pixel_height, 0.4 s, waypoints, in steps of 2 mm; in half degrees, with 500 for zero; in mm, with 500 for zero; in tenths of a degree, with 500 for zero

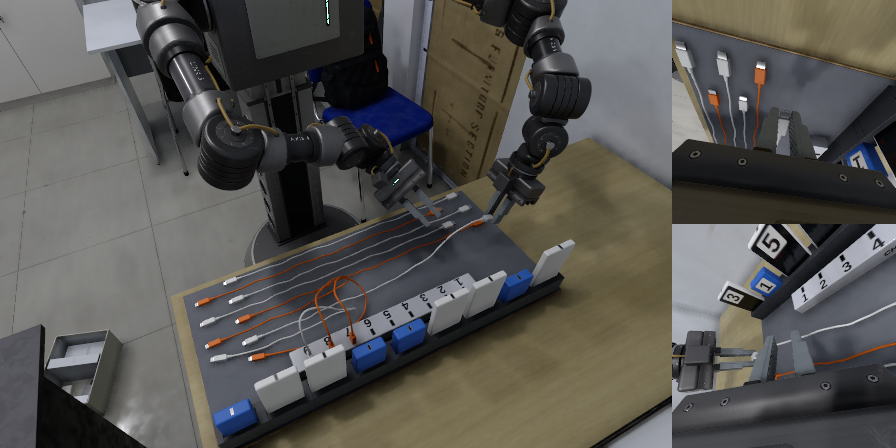R 174 646 604, 66 53 -53, -73 59 -33, 20. L 329 691 645, -29 95 -13, 42 0 -91, 15. Base. Camera 1529, -3 74 67, 100 5 0

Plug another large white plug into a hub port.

R460203437513500472500 L485211425488499527485 B500500501
